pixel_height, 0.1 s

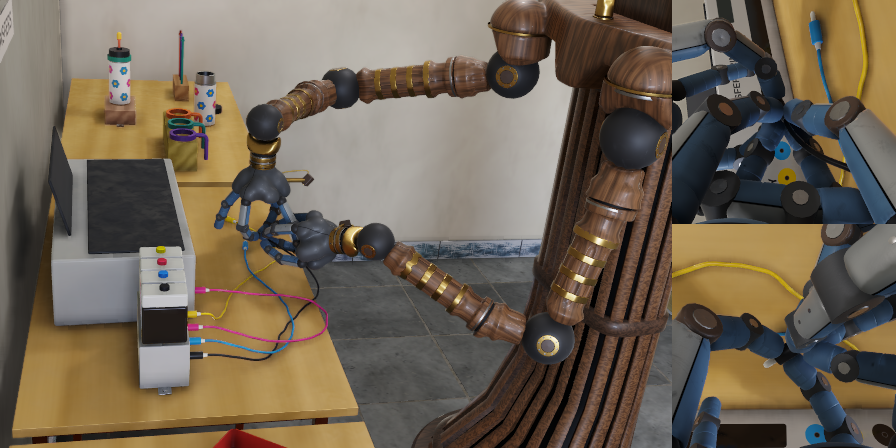R -105 887 1865, 0 100 0, -51 0 -86, 8, tips 0 -14 163, 117 0 177, -1 14 163, -115 0 177. L -77 879 1844, -83 28 48, 53 68 51, 5, tips 0 13 179, 14 0 179, 0 -12 180, -12 0 180. Base. Camera 959, 4 41 91, 100 -9 0

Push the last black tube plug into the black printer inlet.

R257236071500500500492t500500500i499500500m500500499r500500500 L269238079500500500496t500491496i488500494m500515494r512500493 B500500500
